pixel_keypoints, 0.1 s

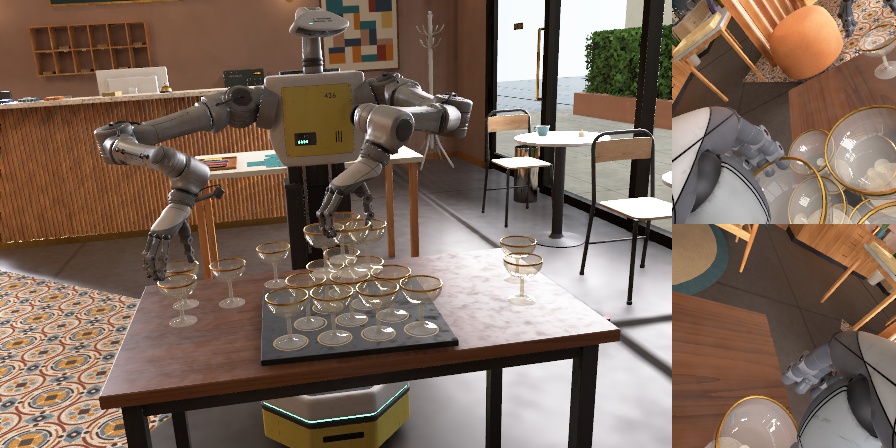R -383 102 1422, 6 96 28, -46 27 -84, 103, tips 9 -9 133, 25 111 135, 7 111 135, -11 111 131. L 26 5 1272, 6 96 27, 89 -17 42, 79, tips 11 -4 134, 25 -98 136, 6 -101 135, -11 -99 131. Base. Camera 609, -6 -96 -27

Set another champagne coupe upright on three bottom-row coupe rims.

R335489499t500500500i500499500m500501500r500500500 L509419500529496498494506503t497480499i499509500m500508500r501505501 B500500500
